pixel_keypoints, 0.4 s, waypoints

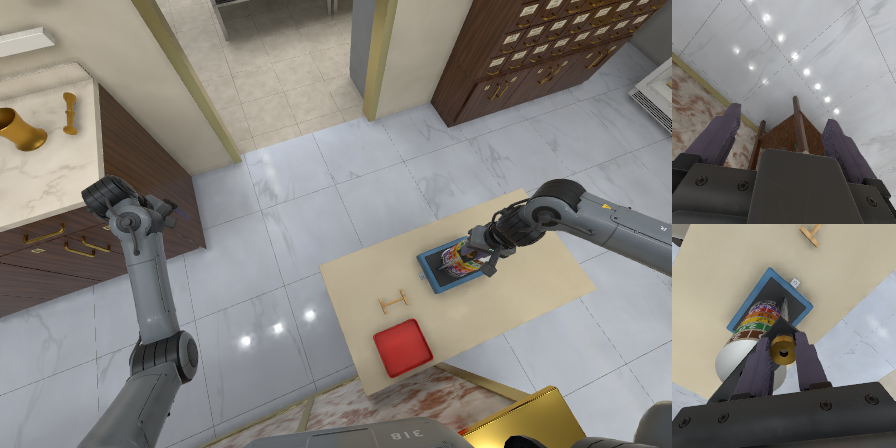R 384 79 721, 1 36 93, -95 -29 12, 27. L -465 18 721, 0 36 93, 49 -81 32, 94. Base. Camera 1010, 0 -36 -93

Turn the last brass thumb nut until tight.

R658521502641533513625547491 L306483500 B500500500
